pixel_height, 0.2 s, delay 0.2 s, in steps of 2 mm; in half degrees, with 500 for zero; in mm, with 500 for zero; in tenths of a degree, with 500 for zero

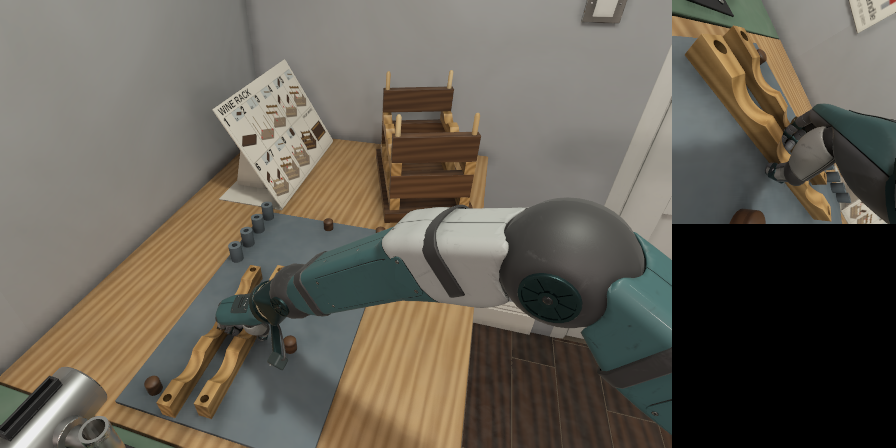R -180 617 503, 0 94 33, -96 -9 26, 32, tips 15 23 124, 21 71 125, 4 69 125. Base. Camera 1403, -2 60 80, 100 3 0

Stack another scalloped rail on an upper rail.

R247332392500500500478t500505500i500493500m500493500 B500500500
